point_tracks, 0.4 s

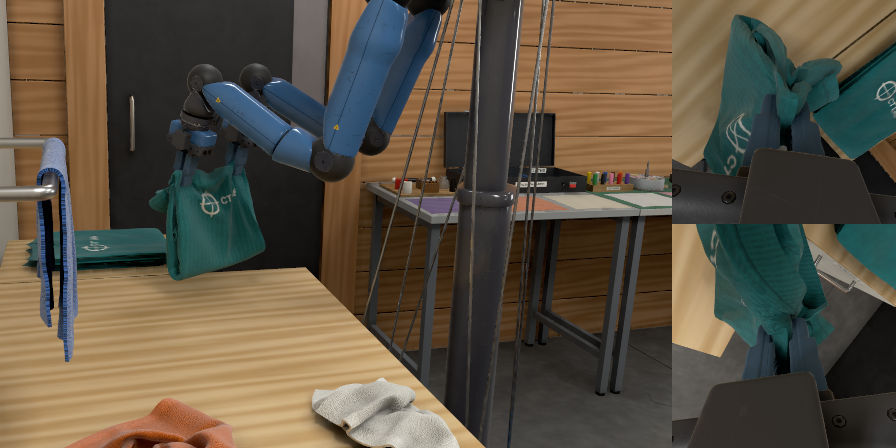R -249 -136 1865, -28 90 35, -84 -40 37, 14. L -341 -101 1704, -28 90 34, -84 -40 37, 12. Base. Camera 1384, 4 -97 -23
0: (244.2, 120.7, 1.823)
1: (238.0, 169.9, 1.858)
2: (226.9, 164.6, 1.871)
10: (193.5, 126.7, 1.663)
11: (176.1, 174.8, 1.710)
12: (187.1, 180.3, 1.698)
base: (0.000, 0.000, 0.000)

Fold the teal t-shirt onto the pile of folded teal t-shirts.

0: (242.1, 118.9, 1.831)
1: (233.1, 167.1, 1.867)
2: (223.5, 162.6, 1.874)
10: (197.6, 125.6, 1.658)
11: (178.9, 174.0, 1.700)
12: (189.2, 178.7, 1.693)
